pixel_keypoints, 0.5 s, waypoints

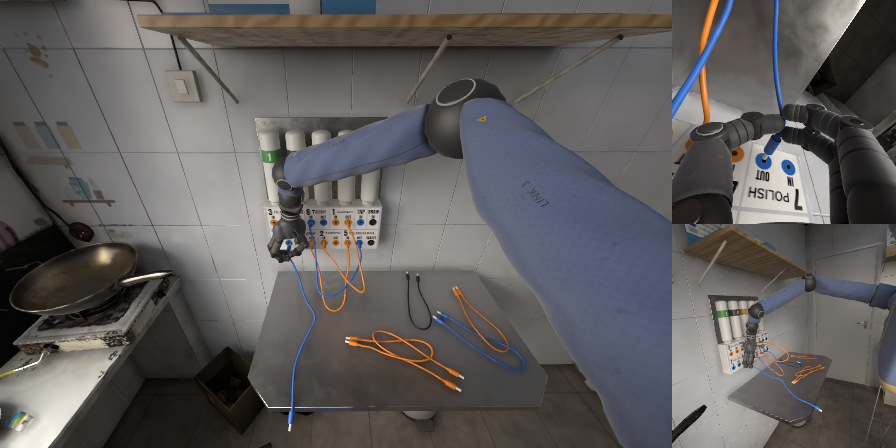R -175 119 905, -15 79 60, -89 15 -43, 0, tips 0 -12 160, 15 7 161, -15 7 160. Base. Head 7 31. Camera 773, 0 -86 -52

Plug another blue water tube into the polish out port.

R453510501454546502449548502t500505497i500495497m500497499 B500500500 E500500
